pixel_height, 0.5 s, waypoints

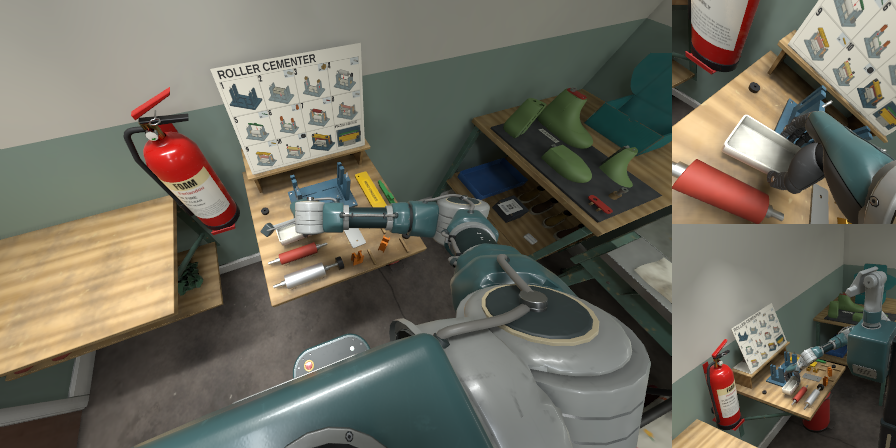R -109 624 365, 0 100 0, -35 0 94, 54, tips 16 13 125, 21 81 126, 4 82 125, -13 83 122, -28 79 109. Base. Head -19 59. Camera 688, 0 86 51, 100 0 0

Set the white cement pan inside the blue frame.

R301183220500500500484t500510499i500495500m500497499r500499500l500500500 B500500500
